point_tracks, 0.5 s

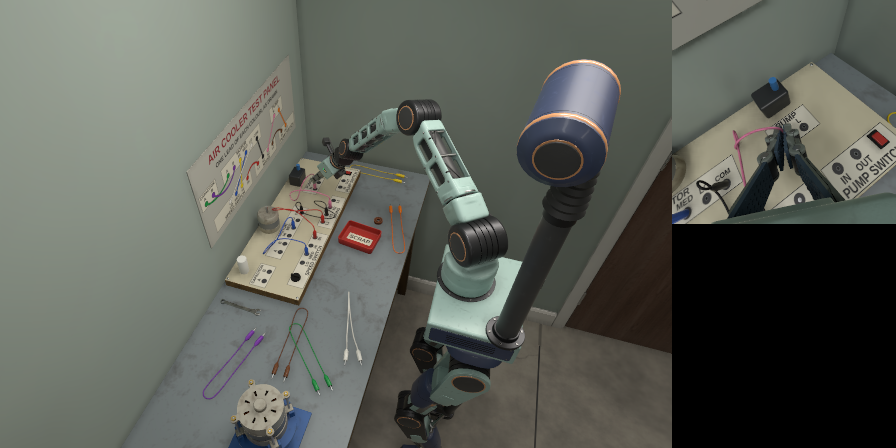R -76 -172 1778, -45 26 85, 66 -55 51, 2. Base. Camera 1245, -2 -69 -72
0: (328.8, 166.2, 1.676)
1: (312.9, 179.0, 1.773)
2: (316.9, 176.2, 1.784)
base: (0.000, 0.000, 0.000)

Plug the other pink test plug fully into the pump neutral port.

0: (328.4, 166.0, 1.677)
1: (311.2, 180.5, 1.770)
2: (318.4, 175.2, 1.790)
